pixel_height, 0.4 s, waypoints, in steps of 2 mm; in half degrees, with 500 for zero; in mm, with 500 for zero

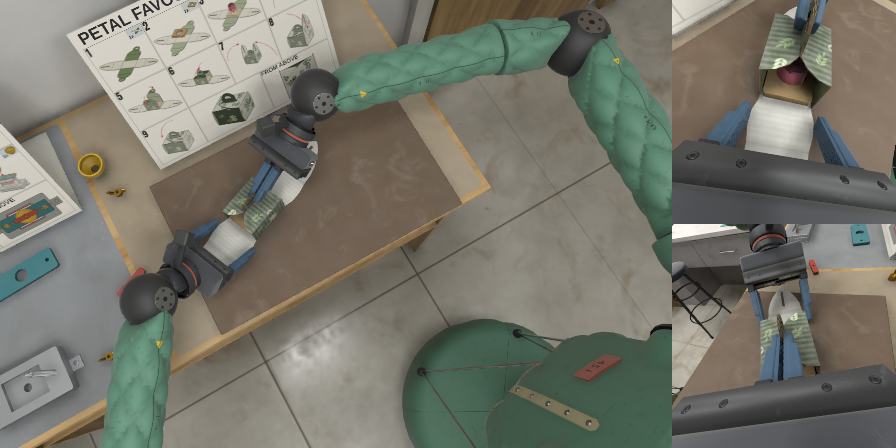R -140 899 276, -53 49 -69, -79 0 61, 2. L -197 960 202, 47 64 61, 79 0 -61, 80. Camera 1781, 0 97 24, 100 0 0

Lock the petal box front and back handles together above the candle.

R256194439500500500502 L231237413478500517490
